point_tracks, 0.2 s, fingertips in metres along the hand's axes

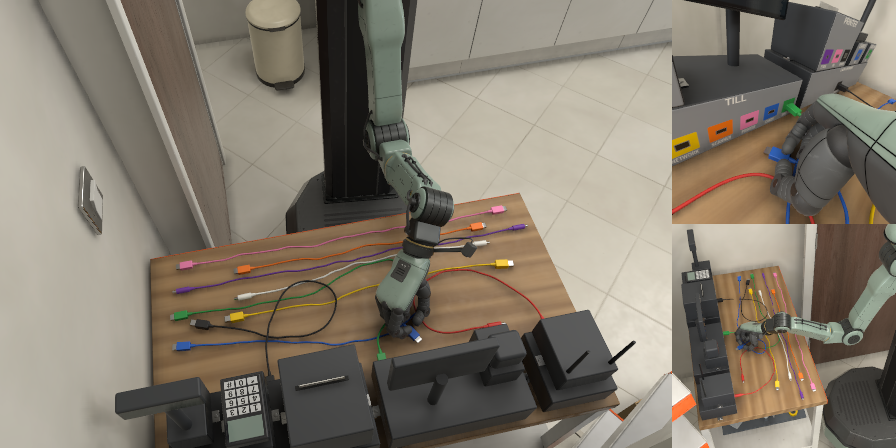R 158 218 1171, 21 80 56, -75 50 -44, 1, tips 22 41 129, 24 71 130, 8 53 87, -14 48 79. Base. Camera 1108, -2 -55 -84
0: (402.5, 285.0, 1.104)
1: (414.2, 324.6, 1.175)
2: (407.3, 330.5, 1.166)
3 thumb: (0.022, 0.041, 0.129)
4 index: (0.024, 0.071, 0.130)
5 middle: (0.008, 0.053, 0.087)
6 ring: (-0.014, 0.048, 0.079)
base: (0.000, 0.000, 0.000)

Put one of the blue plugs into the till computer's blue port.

0: (404.3, 284.0, 1.108)
1: (413.7, 325.9, 1.176)
2: (406.3, 331.9, 1.165)
3 thumb: (0.022, 0.040, 0.129)
4 index: (0.024, 0.072, 0.130)
5 middle: (0.008, 0.053, 0.090)
